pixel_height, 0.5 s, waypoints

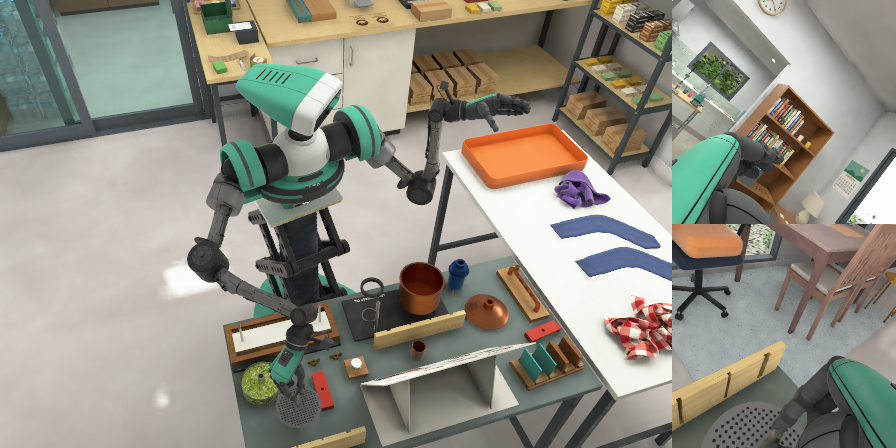R -99 1326 689, 21 96 -21, -71 0 -71, 1, tips 15 33 124, 16 55 126, 6 45 63, -10 43 56, -22 42 51. L 500 861 1297, 54 -2 -84, -79 33 -52, 96, tips 15 12 123, 21 -106 124, 4 -106 125, -13 -107 122, -28 -104 102. Base. Camera 1466, 0 71 71, 100 -1 0

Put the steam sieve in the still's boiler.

R339333234500446500499t502514496i502488495m500500500r500499500l500500500 L509115604t500500500i500500500m500500500r500500500l500500500
